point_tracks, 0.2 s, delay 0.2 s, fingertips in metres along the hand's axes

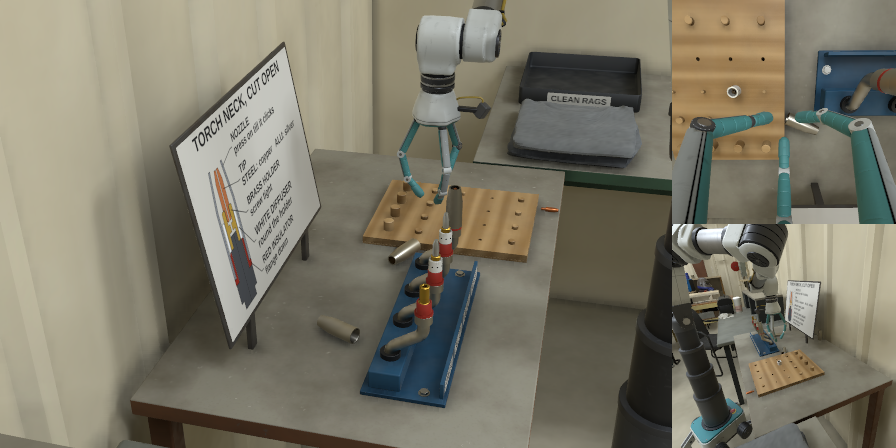R 180 -58 1646, 2 88 48, -72 34 -60, 33, tips 0 -23 199, 20 11 199, -19 11 199. Base. Camera 869, -2 -88 -48
0: (434.5, 131.7, 1.589)
1: (441.3, 187.2, 1.662)
2: (422.6, 196.4, 1.630)
3 thumb: (0.000, -0.023, 0.199)
4 index: (0.020, 0.011, 0.199)
5 middle: (-0.019, 0.011, 0.199)
base: (0.000, 0.000, 0.000)

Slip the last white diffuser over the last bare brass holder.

0: (453.7, 141.7, 1.680)
1: (460.1, 193.7, 1.754)
2: (442.8, 202.7, 1.722)
4 index: (0.020, 0.012, 0.199)
